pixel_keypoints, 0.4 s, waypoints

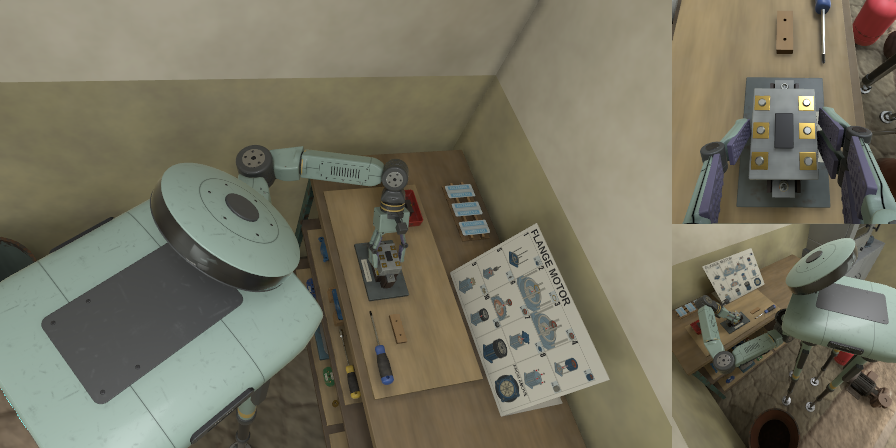R 143 94 1476, -4 90 44, -96 9 -27, 70. Base. Camera 1341, 19 -52 -83

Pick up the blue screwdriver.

R555488494565544493537548495 B500500500
